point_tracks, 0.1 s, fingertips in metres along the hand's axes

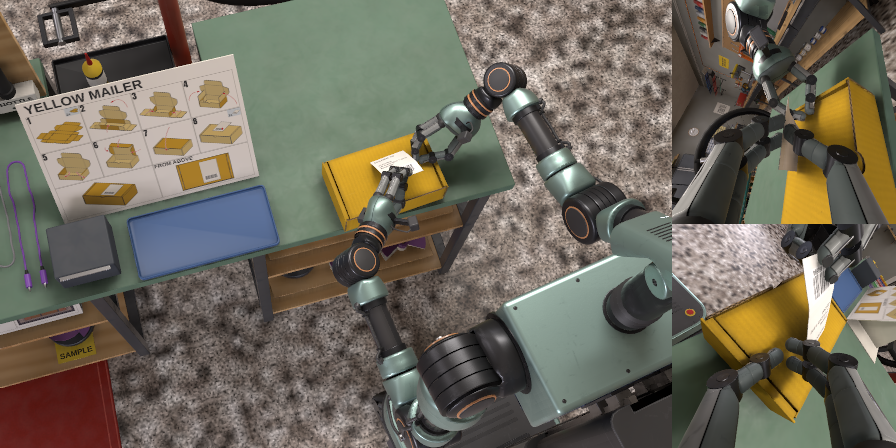R 179 -144 1822, -66 59 46, -75 -51 -43, 2, tips 0 -9 144, 12 10 147, -12 9 147. L 134 -97 1742, 41 -74 53, 23 65 73, 0, tips 0 7 144, 12 -5 145, -12 -4 146. Base. Camera 2583, 4 -34 -94
0: (462.0, 117.3, 1.767)
1: (423.7, 157.0, 1.826)
2: (416.5, 151.4, 1.817)
3 thumb: (0.000, -0.009, 0.144)
4 index: (0.012, 0.010, 0.147)
5 middle: (-0.012, 0.009, 0.147)
10: (378.6, 219.0, 1.679)
11: (402.6, 178.2, 1.749)
12: (400.8, 171.4, 1.735)
13 thumb: (0.000, 0.007, 0.144)
14 index: (0.012, -0.005, 0.145)
15 middle: (-0.012, -0.004, 0.146)
base: (0.000, 0.000, 0.000)

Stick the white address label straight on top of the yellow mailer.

0: (461.7, 117.5, 1.767)
1: (429.3, 161.6, 1.834)
2: (411.1, 147.7, 1.812)
3 thumb: (0.000, -0.041, 0.151)
4 index: (0.012, 0.009, 0.147)
5 middle: (-0.012, 0.010, 0.147)
10: (378.6, 219.3, 1.679)
11: (402.7, 178.7, 1.750)
12: (401.0, 171.8, 1.736)
13 thumb: (0.000, -0.011, 0.134)
14 index: (0.012, 0.010, 0.137)
15 middle: (-0.012, 0.013, 0.137)
